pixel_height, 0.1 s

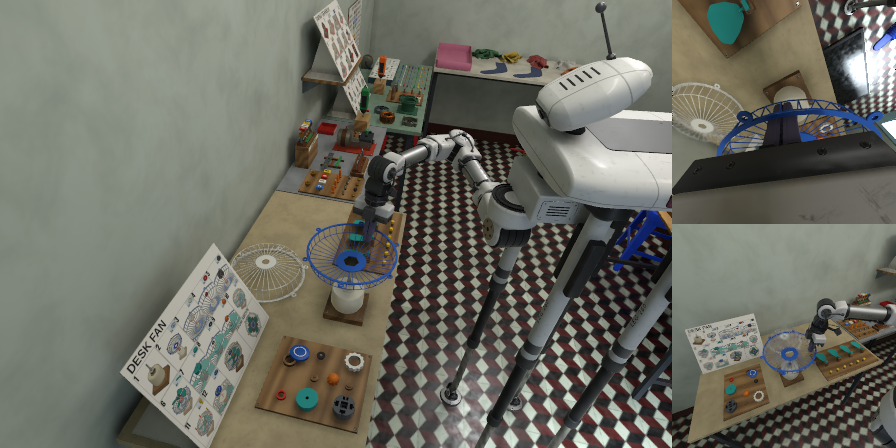R 141 838 1035, -10 98 -16, 88 1 -48, 1. Base. Camera 1044, 3 61 79, 100 -5 0

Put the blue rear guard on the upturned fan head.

R367239199499500500499
